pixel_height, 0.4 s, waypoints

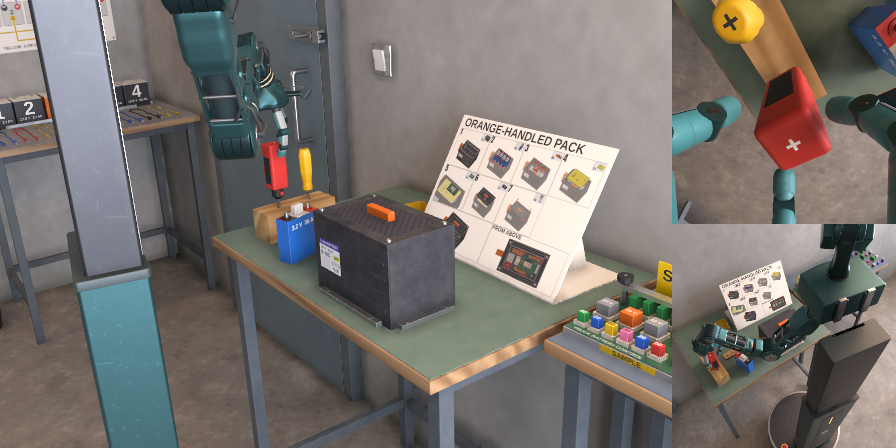R -178 415 1639, 0 100 0, -42 0 -91, 70, tips 0 -44 152, 37 21 153, -37 21 153. Base. Camera 630, -2 35 94, 100 7 0

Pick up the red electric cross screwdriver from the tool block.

R273177141500500500501t500500500i500500500m500500500 B500500500
